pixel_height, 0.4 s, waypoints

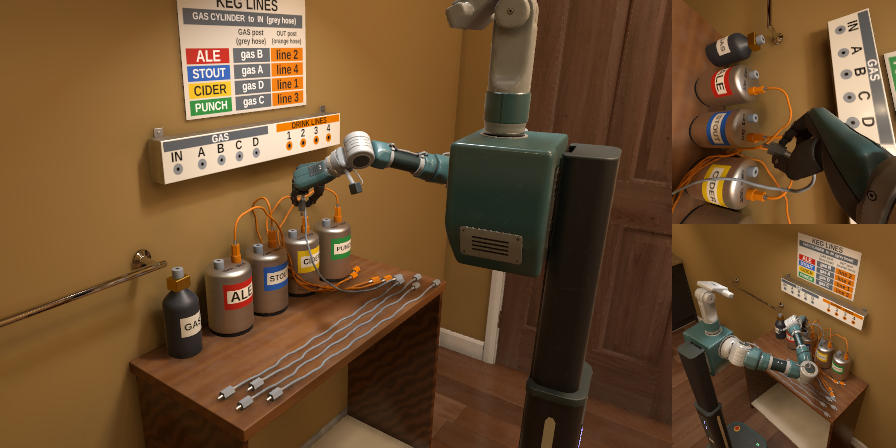R -87 404 1373, -24 80 54, -96 -10 -27, 5, tips 17 32 124, 16 60 125, 7 45 63, -10 43 55, -22 42 51. Base. Camera 727, 0 32 95, 100 -1 0

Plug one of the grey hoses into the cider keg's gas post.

R301207285524486499495t501527489i504475489m500500500r500500500l500500500
